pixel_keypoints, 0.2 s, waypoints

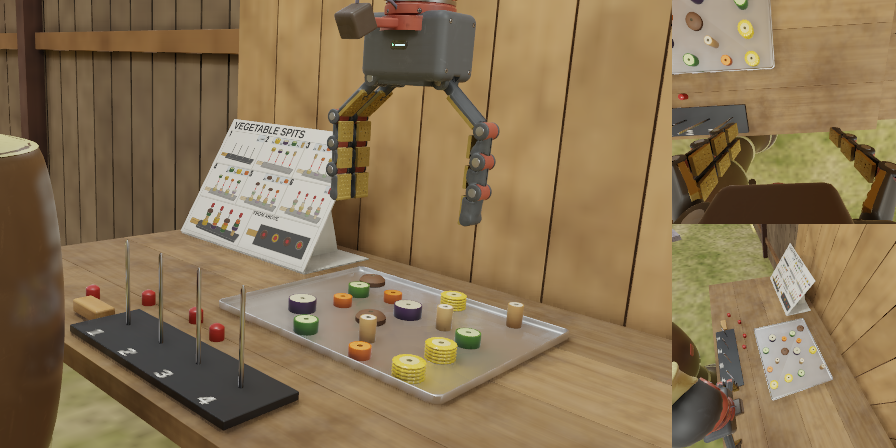R 64 -12 632, -6 98 21, 71 19 -68, 132. Base. Camera 372, 5 -98 -21

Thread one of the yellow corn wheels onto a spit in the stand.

R577286500509460500634502500 B516493509
